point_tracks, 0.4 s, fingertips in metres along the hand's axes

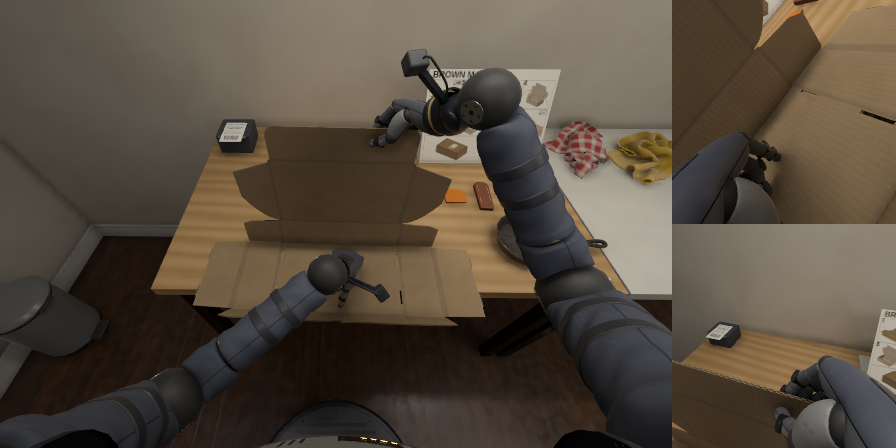R 72 -150 550, -57 49 66, 3 -79 61, 0, tips 18 51 117, 21 64 124, 4 64 125, -13 71 121, -28 79 109. L 36 150 729, -2 65 76, -40 69 -60, 70, tips 15 12 123, 15 -103 125, 6 -44 74, -10 -40 66, -22 -40 59. Base. Head 0 52. Camera 1463, 0 -62 -79
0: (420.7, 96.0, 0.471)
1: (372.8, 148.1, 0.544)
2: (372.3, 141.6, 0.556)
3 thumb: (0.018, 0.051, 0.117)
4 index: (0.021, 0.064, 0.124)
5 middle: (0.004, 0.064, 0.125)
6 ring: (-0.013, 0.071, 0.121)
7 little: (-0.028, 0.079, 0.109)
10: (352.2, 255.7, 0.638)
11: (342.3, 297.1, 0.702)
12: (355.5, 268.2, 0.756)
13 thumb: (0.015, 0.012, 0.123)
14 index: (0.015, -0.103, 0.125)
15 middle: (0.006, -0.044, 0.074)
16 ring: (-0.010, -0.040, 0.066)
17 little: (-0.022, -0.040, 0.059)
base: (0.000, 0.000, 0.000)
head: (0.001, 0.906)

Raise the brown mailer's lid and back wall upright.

0: (420.3, 95.9, 0.474)
1: (372.7, 147.8, 0.546)
2: (372.2, 141.3, 0.559)
3 thumb: (0.020, 0.067, 0.109)
4 index: (0.020, 0.048, 0.119)
5 middle: (0.004, 0.054, 0.121)
6 ring: (-0.013, 0.065, 0.120)
7 little: (-0.028, 0.076, 0.109)
10: (351.9, 257.3, 0.642)
11: (342.7, 296.6, 0.709)
12: (353.7, 272.6, 0.755)
14 index: (0.016, -0.091, 0.127)
15 middle: (0.006, -0.044, 0.075)
16 ring: (-0.010, -0.040, 0.065)
17 little: (-0.021, -0.040, 0.059)
head: (-0.002, 0.906)
